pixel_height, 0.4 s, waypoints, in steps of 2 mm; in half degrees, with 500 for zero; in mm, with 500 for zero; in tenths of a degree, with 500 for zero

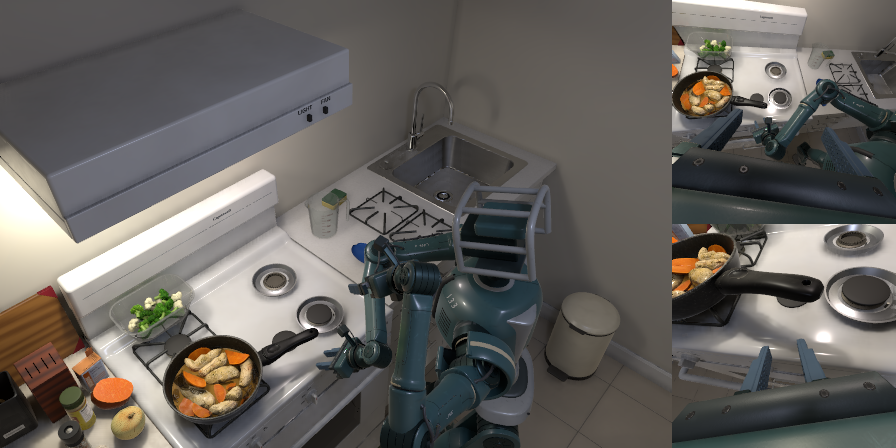R -52 1304 935, -69 62 38, 46 -3 89, 36. L 78 878 845, -34 68 65, 89 0 46, 110. Base. Camera 2270, -1 65 76, 100 1 0

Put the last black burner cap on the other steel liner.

R328347478502467493558 L375278696 B500500500
